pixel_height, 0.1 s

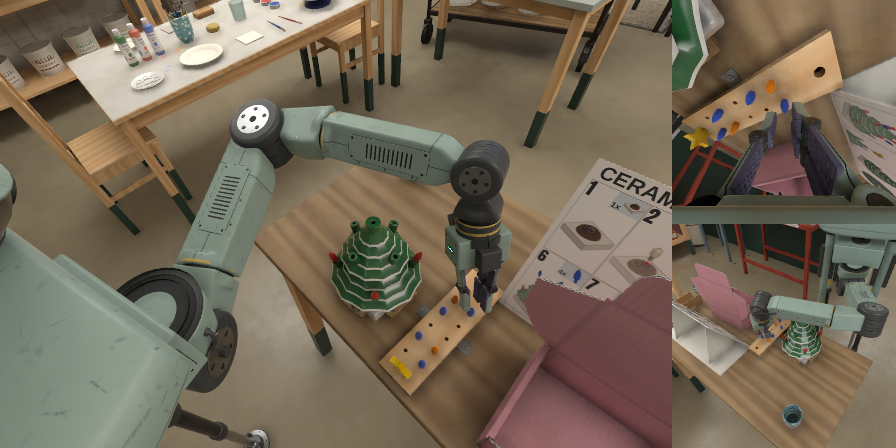R 178 584 275, 6 94 -33, 98 0 19, 19. Base. Camera 650, -9 78 62, 99 11 0

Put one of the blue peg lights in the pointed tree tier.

R472299062500500500500 B500500500
